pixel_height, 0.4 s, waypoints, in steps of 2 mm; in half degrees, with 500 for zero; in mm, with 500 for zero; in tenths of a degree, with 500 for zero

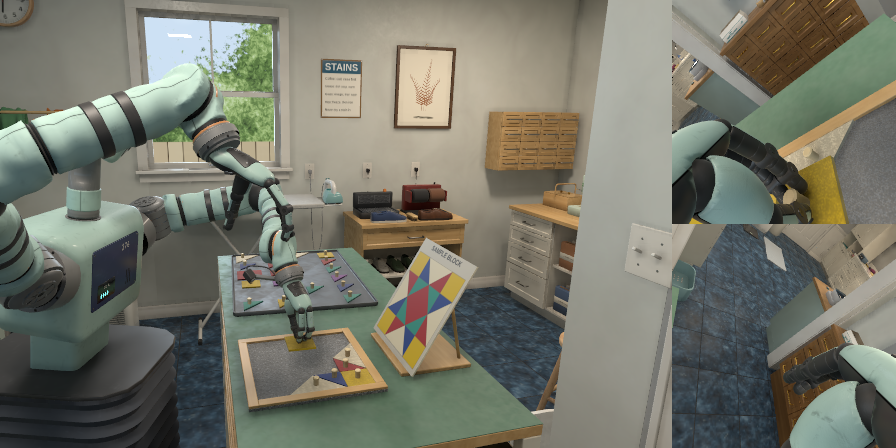R -109 161 653, 0 100 0, 91 0 -42, 81, tips 13 -10 103, 18 89 104, 3 90 105. L -72 470 945, 3 100 -4, -61 5 79, 6, tips 13 -30 104, 20 -48 106, 6 -49 105. Base. Camera 1447, 0 23 97, 100 -1 0

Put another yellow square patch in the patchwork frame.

R256227643500499500500t500500500 L273363476498499499498t500499500i500500499m500501500 B500500500
